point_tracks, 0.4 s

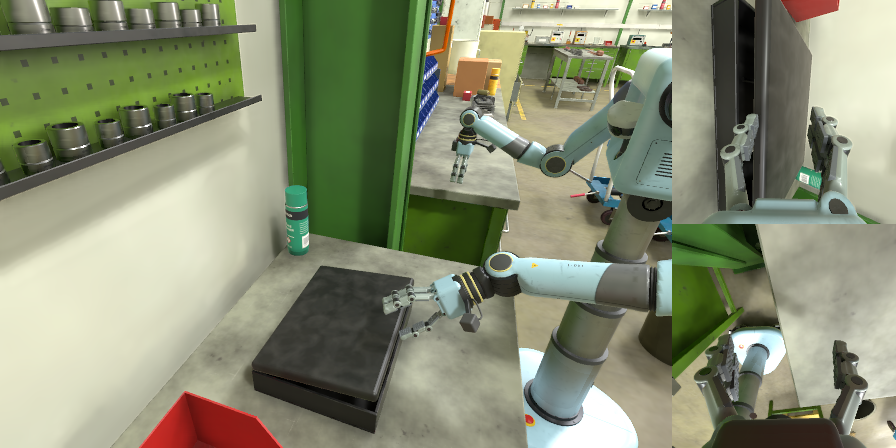R 478 -181 1455, -1 87 49, 48 -43 77, 104. L 119 195 761, -88 43 20, -48 -84 -27, 62. Camera 610, 1 -87 -49
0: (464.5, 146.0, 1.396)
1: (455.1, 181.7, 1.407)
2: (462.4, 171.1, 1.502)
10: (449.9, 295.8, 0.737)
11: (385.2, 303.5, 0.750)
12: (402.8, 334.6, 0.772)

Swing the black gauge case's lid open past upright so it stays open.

0: (464.6, 146.0, 1.396)
1: (455.1, 181.7, 1.407)
2: (462.5, 171.1, 1.502)
10: (448.4, 290.6, 0.733)
11: (383.4, 298.0, 0.745)
12: (400.6, 329.3, 0.768)
